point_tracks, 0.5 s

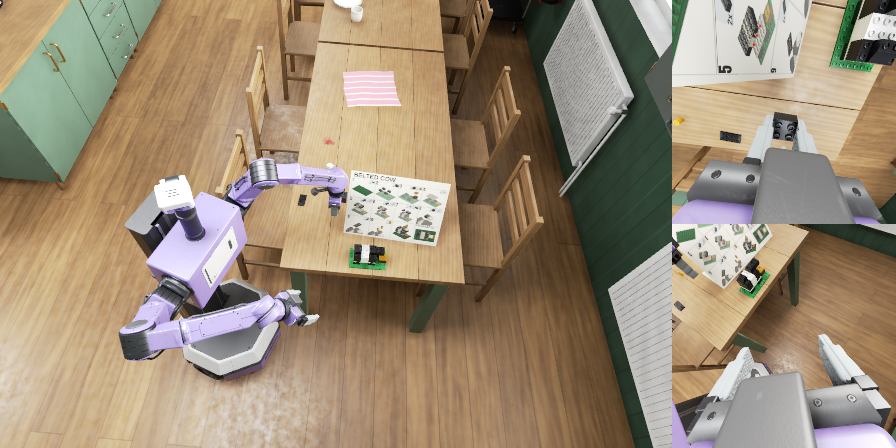R -102 268 1421, 48 10 87, 61 68 -41, 94. L -5 -61 1857, -4 54 84, -12 83 -54, 30. Base. Camera 2431, 4 -55 -84
0: (282.3, 308.0, 1.316)
1: (293.8, 292.3, 1.444)
2: (314.2, 318.8, 1.397)
10: (335.1, 191.8, 1.757)
11: (333.2, 213.5, 1.844)
12: (334.7, 203.9, 1.871)
base: (0.000, 0.000, 0.000)

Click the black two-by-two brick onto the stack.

0: (282.4, 307.9, 1.316)
1: (294.0, 292.2, 1.444)
2: (314.3, 318.6, 1.397)
10: (363.4, 215.1, 1.709)
11: (360.5, 233.4, 1.804)
12: (360.8, 229.3, 1.815)
